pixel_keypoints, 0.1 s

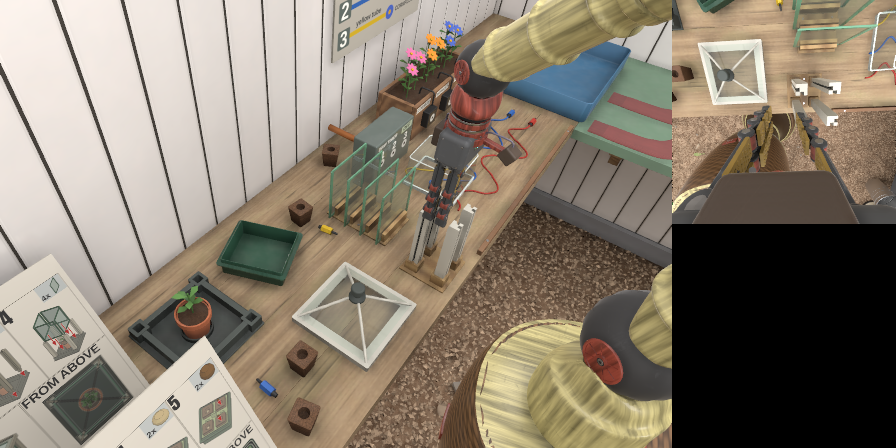R 195 -33 929, -7 69 72, 60 -55 58, 37. Camera 879, 5 -69 -72

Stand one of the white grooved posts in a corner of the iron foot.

R637400521614488520628463519
